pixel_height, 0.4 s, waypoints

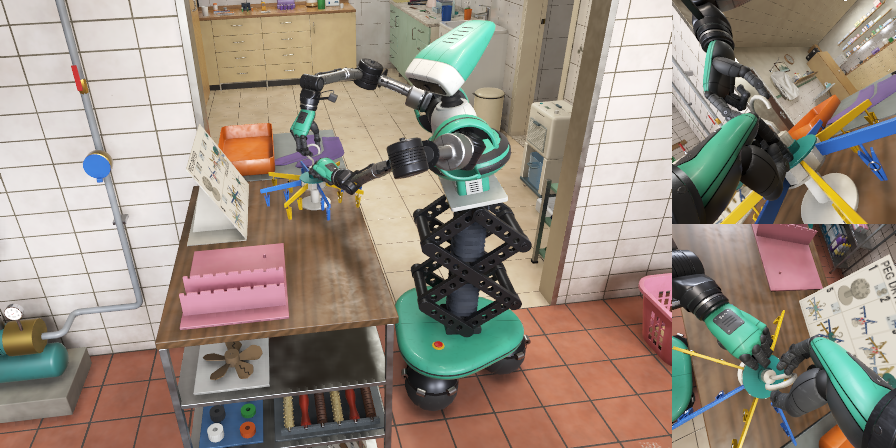R -104 694 1755, 24 94 26, -62 35 -70, 30, tips 15 25 124, 24 69 125, 6 70 125, -9 40 66, -22 39 60. L -86 791 1732, -44 69 57, 42 72 -55, 0, tips 21 -44 80, 18 -44 123, 6 -44 74, -10 -40 66, -22 -39 60. Base. Camera 907, -2 49 87, 100 4 0

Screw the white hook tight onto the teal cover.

R311148212501559501481t501505499i500498500m500498499r500500495l501501496 L318179105498501498500t500500500i502509495m500501500r500500500l500500500 B500500499
